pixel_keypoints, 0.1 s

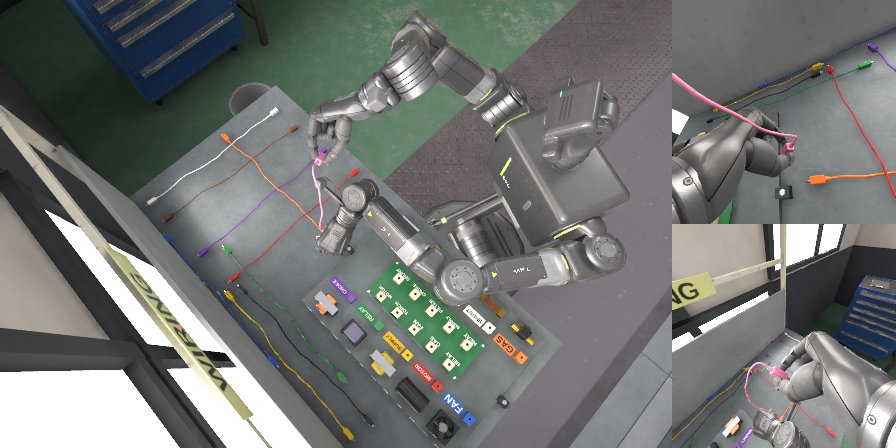R -27 -131 766, -24 76 60, -90 -41 15, 1, tips 15 36 124, 16 58 125, 7 45 63, -10 43 56, -22 42 51. L -30 57 1126, -13 26 96, 51 -81 29, 1, tips 15 -36 124, 17 -58 125, 6 -45 63, -10 -41 57, -22 -41 51. Base. Camera 1169, -1 -33 -94

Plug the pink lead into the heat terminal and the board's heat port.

R491316501487400523479396521t501514495i503483493r500500500l500500500 L497520487495532487493538489t502484495i502516494m500500500r500498499l500500500 B500500500
